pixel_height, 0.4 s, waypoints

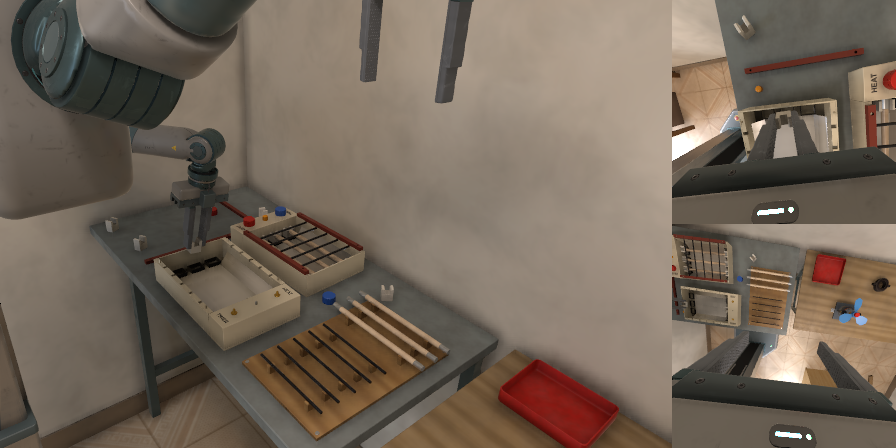R 99 141 712, 0 100 0, 65 0 -76, 128. L -321 645 1141, -18 98 3, 75 11 66, 27. Base. Camera 725, 2 45 89, 100 -5 0

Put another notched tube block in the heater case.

R403081584500500500500 L195252048500501500473 B500501500
